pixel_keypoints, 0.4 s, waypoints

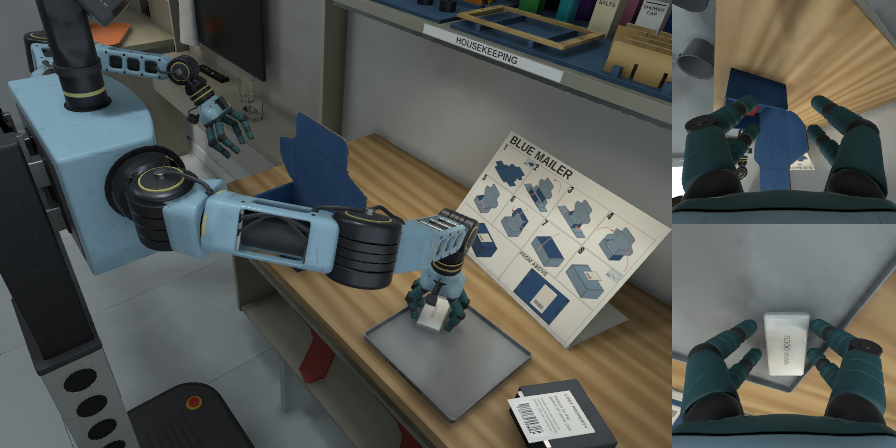R 205 187 1027, -5 79 61, -90 -30 32, 55, tips 19 -35 131, 19 35 131, -19 35 131, -19 -35 131. L -256 -209 1288, 53 76 37, 38 -60 70, 55, tips 19 36 131, 19 -35 131, -19 -36 131, -19 36 131. Base. Camera 1642, 4 -79 -61

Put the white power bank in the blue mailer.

R606575507614648505578627507t500498500i500502500m500502500r500498500 L373321500408370498395389502i500499501m500500500r500500500 B500500500
